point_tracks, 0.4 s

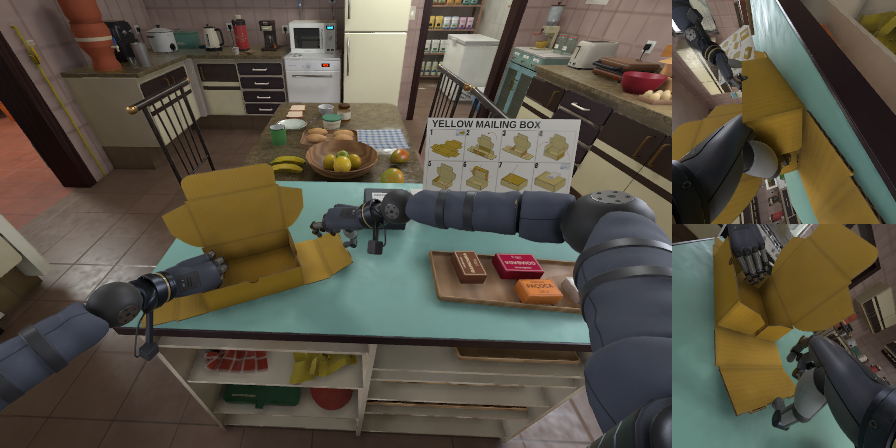R -12 46 725, -21 56 80, -93 -37 2, 39, tips 11 9 113, 15 82 112, 6 44 74, -10 40 66, -21 39 59. L -297 116 666, -20 -6 98, -97 17 -19, 0, tips 12 -43 122, 16 -55 125, 4 -54 125, -12 -53 121, -28 -51 109. Base. Head -19 40. Camera 536, 0 -77 -64
0: (340.8, 213.4, 0.629)
1: (340.9, 244.7, 0.724)
2: (320.1, 236.3, 0.726)
3: (0.011, 0.009, 0.113)
4: (0.015, 0.082, 0.112)
5: (0.006, 0.044, 0.074)
6: (-0.010, 0.040, 0.066)
7: (-0.021, 0.039, 0.059)
10: (196.9, 285.5, 0.549)
11: (206.7, 272.2, 0.664)
12: (215.5, 270.5, 0.668)
13: (0.012, -0.043, 0.122)
14: (0.016, -0.055, 0.125)
15: (0.004, -0.054, 0.125)
16: (-0.012, -0.053, 0.121)
17: (-0.028, -0.051, 0.109)
base: (0.000, 0.000, 0.000)
head: (-0.326, 0.696)

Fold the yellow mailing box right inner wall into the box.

0: (323.0, 199.7, 0.589)
1: (324.5, 235.4, 0.682)
2: (305.1, 225.5, 0.687)
3: (0.018, 0.014, 0.111)
7: (-0.021, 0.039, 0.060)
10: (199.6, 291.1, 0.560)
11: (208.6, 276.1, 0.675)
12: (217.2, 274.5, 0.679)
13: (0.018, -0.068, 0.109)
14: (0.019, -0.038, 0.118)
15: (0.005, -0.047, 0.121)
16: (-0.012, -0.052, 0.120)
base: (0.000, 0.000, 0.001)
